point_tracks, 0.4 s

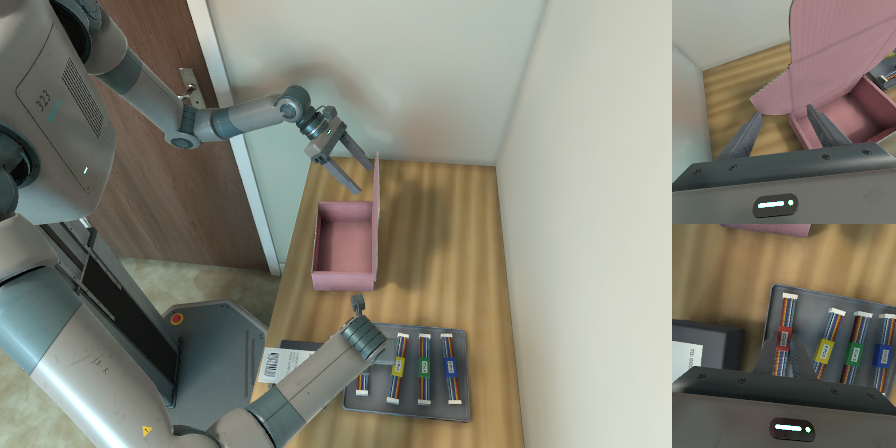R 63 304 1021, 7 39 92, 100 4 -9, 23. L 69 -123 1188, 67 65 36, -40 72 -56, 84. Base. Camera 1794, -5 -62 -78
0: (361.9, 350.6, 0.911)
1: (353.2, 356.9, 1.023)
2: (372.2, 358.2, 1.019)
10: (330.5, 143.7, 1.145)
11: (353.5, 189.8, 1.159)
12: (368.2, 163.6, 1.217)
base: (0.000, 0.000, 0.000)

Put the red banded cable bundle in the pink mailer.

0: (361.8, 343.0, 0.882)
1: (353.8, 350.4, 0.994)
2: (371.6, 351.6, 0.990)
